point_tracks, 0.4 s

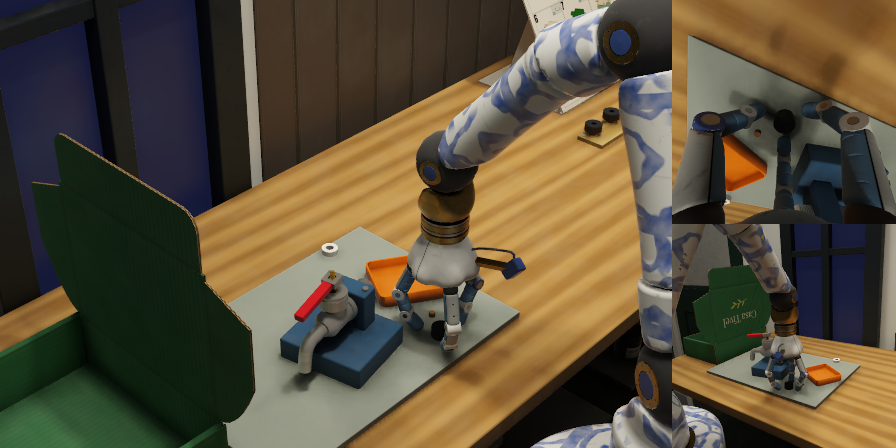R 138 134 1468, 2 83 56, -77 37 -52, 48, tips 0 -32 147, 27 16 146, -27 16 146. Base. Camera 957, -1 -83 -56
0: (443.0, 250.3, 1.401)
1: (458.6, 314.6, 1.485)
2: (421.2, 335.9, 1.451)
3: (0.000, -0.032, 0.147)
4: (0.027, 0.016, 0.146)
5: (-0.027, 0.016, 0.146)
base: (0.000, 0.000, 0.000)

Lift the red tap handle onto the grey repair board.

0: (445.1, 211.0, 1.369)
1: (452.5, 283.7, 1.445)
2: (431.7, 295.1, 1.426)
3: (0.000, -0.022, 0.144)
4: (0.016, 0.010, 0.143)
5: (-0.017, 0.009, 0.143)
